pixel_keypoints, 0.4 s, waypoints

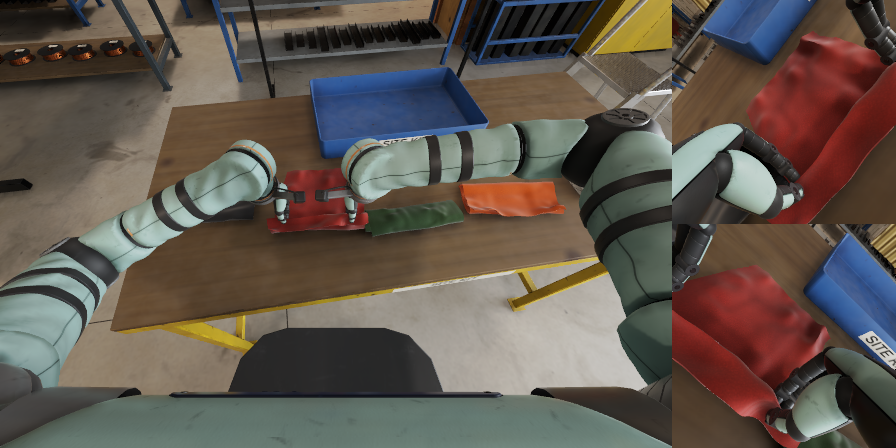R 34 -17 584, -3 75 66, -2 -66 75, 0, tips 11 32 104, 17 44 105, 4 46 105. L -119 -14 583, 3 75 66, -1 67 -75, 0, tips 13 -32 103, 17 -45 105, 3 -45 104. Base. Head 0 55. Camera 558, 0 -52 -86

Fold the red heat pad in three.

R517405560514480534514476527t502509497i500494498m500497499 L440405559447481533449478526t501493498i500505498m500501499 B500500500
